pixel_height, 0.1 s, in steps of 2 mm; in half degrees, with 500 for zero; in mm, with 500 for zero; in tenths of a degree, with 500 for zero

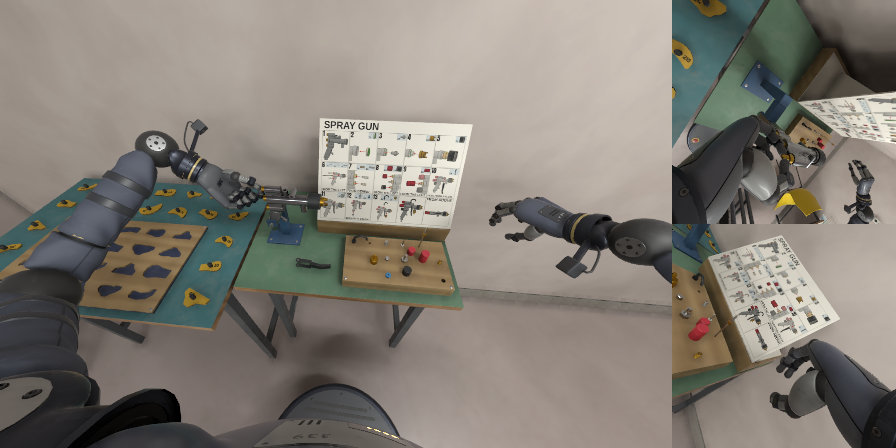R 420 422 369, 4 91 41, -51 -33 79, 30, tips 15 24 125, 24 69 126, 6 69 125, -10 40 66, -22 39 59. L -176 349 423, 97 6 -23, 0 -97 -26, 0, tips 17 -34 106, 19 -54 107, 7 -44 65, -10 -42 58, -21 -42 52. Base. Camera 1394, 0 74 67, 100 0 0

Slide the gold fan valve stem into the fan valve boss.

R503227486500500500501t500500500i499501500m500500500r500500500l500500500 L263191523500500500505t500503501i500497500m500500500r500501501l500500500 B500500500
